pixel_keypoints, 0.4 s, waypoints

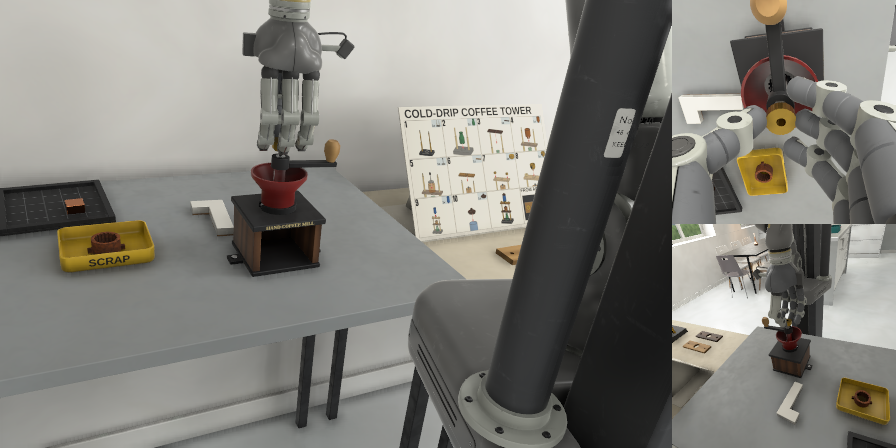R -85 -139 914, -10 90 43, 26 44 -86, 23, tips 0 -27 176, 30 11 177, 0 20 179, -30 11 177. Camera 491, 9 -90 -43

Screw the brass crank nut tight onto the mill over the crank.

R449259504443370497446378510t500503499i500502500m500491497r500501500
